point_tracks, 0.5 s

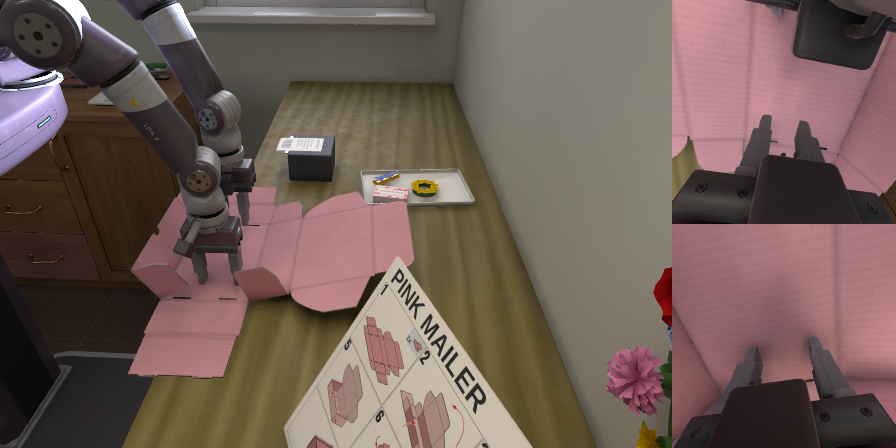R -217 97 897, 1 82 58, 100 2 -5, 55. L -205 -13 973, 2 83 56, -100 -2 6, 30. Base. Camera 1383, -1 -82 -57
0: (209.2, 222.5, 0.828)
1: (199.7, 274.3, 0.898)
2: (239.3, 275.4, 0.895)
10: (225.8, 163.6, 0.906)
11: (222.4, 216.2, 0.974)
12: (246.4, 216.7, 0.971)
base: (0.000, 0.000, 0.000)

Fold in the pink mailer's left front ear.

0: (210.3, 226.7, 0.821)
1: (200.6, 278.2, 0.893)
2: (240.2, 279.6, 0.889)
10: (225.1, 159.5, 0.898)
11: (221.7, 212.8, 0.967)
12: (245.9, 213.3, 0.964)
base: (0.000, 0.000, -0.001)
